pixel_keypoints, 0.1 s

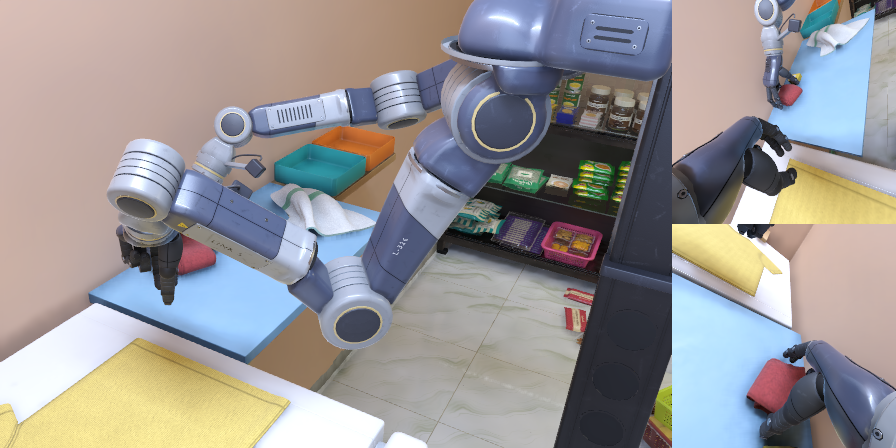R -265 50 1163, -7 90 43, -73 25 -64, 96, tips 15 -11 123, 24 105 124, 6 105 125, -10 40 66, -21 39 60. L -229 85 887, -5 89 46, 29 45 -84, 25, tips 15 -27 124, 24 -67 125, 6 -67 126, -10 -40 66, -22 -39 59. Base. Camera 615, 5 -89 -46

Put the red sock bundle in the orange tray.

R349458504377537503323564506t500501500i500500500m500500500r500500499l500500500 L325473500t500501500r500500499l500500500 B500500500
